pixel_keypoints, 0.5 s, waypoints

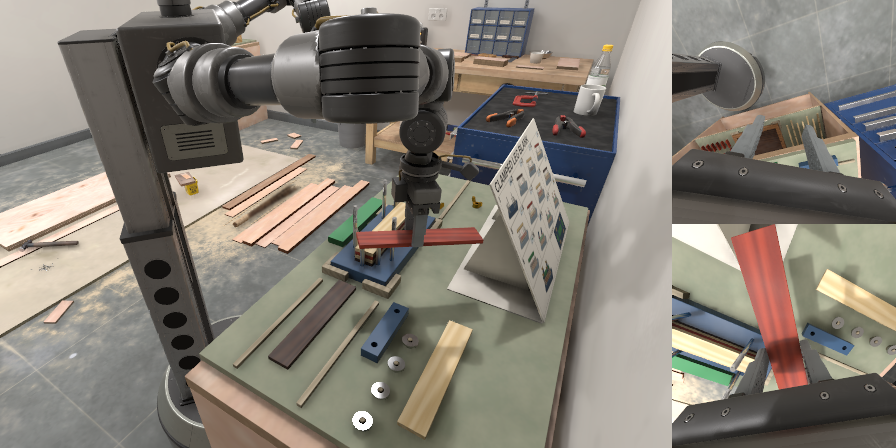R 149 16 748, 3 84 54, 10 54 -84, 44. L -42 -338 1237, 2 84 54, 88 -27 39, 53. Base. Camera 600, -2 -84 -54

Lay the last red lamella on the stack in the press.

R557368621543442595564454629 L484281500496337500475342500 B500500500
